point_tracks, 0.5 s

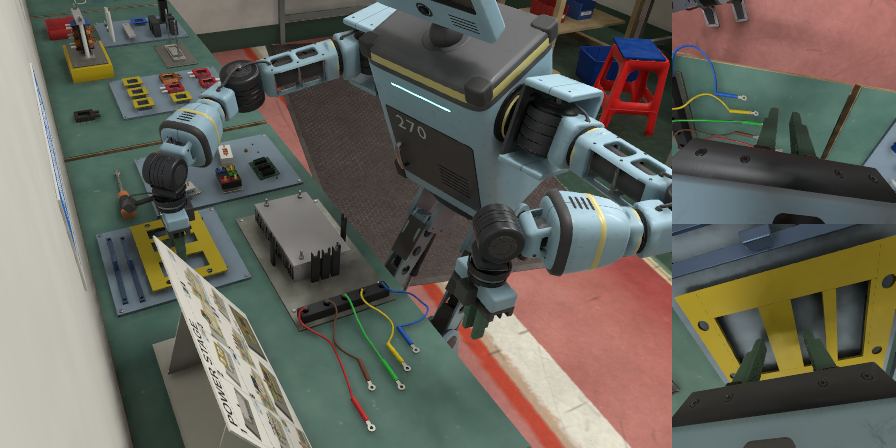R -361 55 1362, -3 79 61, -44 -56 70, 52. L 241 180 1042, -4 80 60, 38 57 -73, 17. Base. Camera 911, 3 -79 -61
0: (170.2, 204.7, 1.289)
1: (181.4, 256.6, 1.337)
2: (173.4, 238.1, 1.388)
10: (485.6, 274.6, 0.969)
11: (478.2, 333.2, 1.028)
12: (466.6, 318.3, 1.055)
base: (0.000, 0.000, 0.000)

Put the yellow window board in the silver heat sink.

0: (170.1, 205.0, 1.289)
1: (178.4, 250.2, 1.355)
2: (176.1, 244.7, 1.370)
10: (485.7, 274.6, 0.969)
11: (478.3, 333.1, 1.028)
12: (466.6, 318.3, 1.055)
